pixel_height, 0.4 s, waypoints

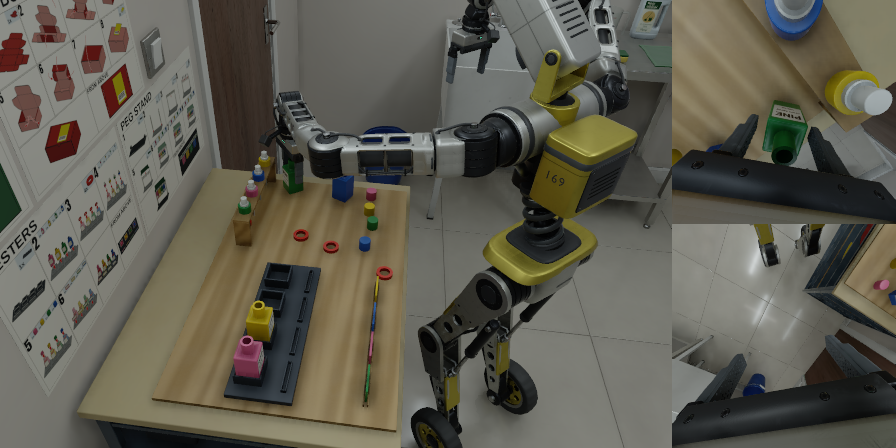R 373 604 1388, 0 100 0, -82 0 -57, 110. L -103 832 1223, 0 100 0, -47 0 88, 70. Base. Camera 899, 1 64 77, 100 -2 0

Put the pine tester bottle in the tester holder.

R465072295 L292171067500500500465
